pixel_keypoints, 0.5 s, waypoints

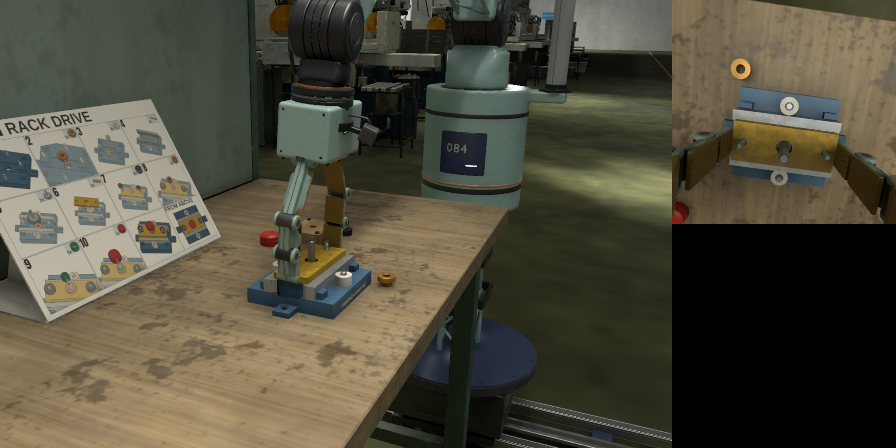R -38 50 984, -7 94 32, -41 27 -87, 139. Base. Camera 401, 1 -96 -30

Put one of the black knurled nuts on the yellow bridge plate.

R480437500497523505449575495 B500500500
